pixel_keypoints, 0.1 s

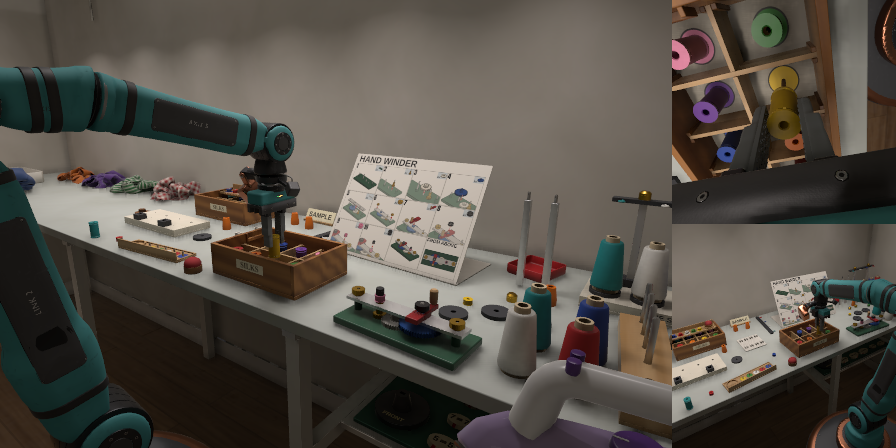R -144 37 1045, 0 96 27, -61 21 -76, 26. Base. Camera 1220, -1 -96 -26

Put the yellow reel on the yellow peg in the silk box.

R436464507442537497435541516 B500500500
